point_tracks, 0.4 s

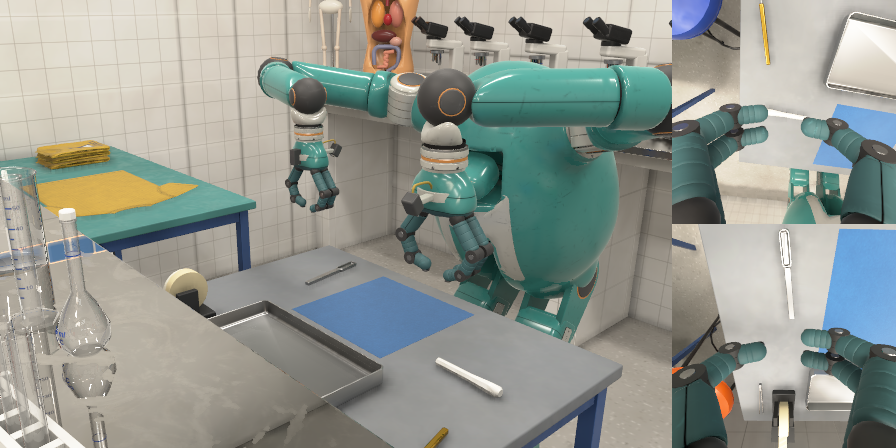R -54 -31 1358, 1 95 31, 69 22 -69, 31, tips 0 -25 130, 12 23 130, -12 23 130. L 139 68 871, 1 95 32, -73 -21 65, 29, tips 0 24 130, 12 -22 131, -12 -22 131. Base. Camera 556, -1 -95 -31
0: (308.1, 151.7, 1.321)
1: (301.1, 205.7, 1.376)
2: (317.3, 210.6, 1.341)
3: (0.000, -0.025, 0.130)
4: (0.012, 0.023, 0.130)
5: (-0.012, 0.023, 0.130)
10: (442.0, 187.2, 0.833)
11: (423.5, 268.7, 0.887)
12: (454.3, 278.2, 0.855)
13: (0.000, 0.024, 0.130)
14: (0.012, -0.022, 0.131)
15: (-0.012, -0.022, 0.131)
base: (0.000, 0.000, 0.000)

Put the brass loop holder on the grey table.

0: (315.4, 165.4, 1.336)
1: (308.2, 218.3, 1.391)
2: (324.6, 223.4, 1.357)
3: (0.000, -0.024, 0.129)
10: (438.2, 228.1, 0.821)
11: (419.8, 308.7, 0.874)
12: (450.7, 319.0, 0.844)
13: (0.000, 0.023, 0.130)
